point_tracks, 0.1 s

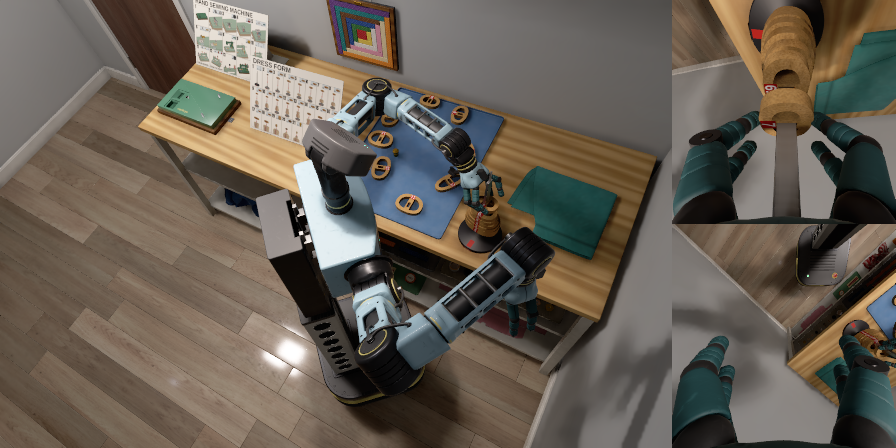R 364 159 1028, 16 50 85, -25 -82 52, 112, tips 19 -66 131, 19 66 131, -19 66 131, -19 -66 131. L 456 -68 1464, 55 72 42, 67 -68 28, 48, tips 19 34 131, 19 -30 131, -19 -39 131, -19 40 131. Base. Camera 1504, -16 -50 -85
0: (516.8, 275.3, 0.926)
1: (521.7, 327.5, 0.994)
2: (494.6, 271.5, 1.063)
3: (0.019, -0.066, 0.131)
4: (0.019, 0.066, 0.131)
5: (-0.019, 0.066, 0.131)
6: (-0.019, -0.066, 0.131)
10: (469.5, 169.7, 1.414)
11: (493.6, 192.8, 1.473)
12: (480.3, 207.9, 1.454)
13: (0.019, 0.034, 0.131)
14: (0.019, -0.030, 0.131)
15: (-0.019, -0.039, 0.131)
16: (-0.019, 0.040, 0.131)
base: (0.000, 0.000, 0.000)

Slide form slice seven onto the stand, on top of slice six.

0: (516.8, 275.4, 0.926)
1: (521.8, 327.6, 0.994)
2: (494.7, 271.5, 1.063)
10: (468.6, 176.1, 1.440)
11: (490.9, 200.1, 1.498)
12: (480.8, 211.7, 1.483)
13: (0.019, 0.024, 0.129)
14: (0.019, -0.015, 0.128)
15: (-0.019, -0.040, 0.131)
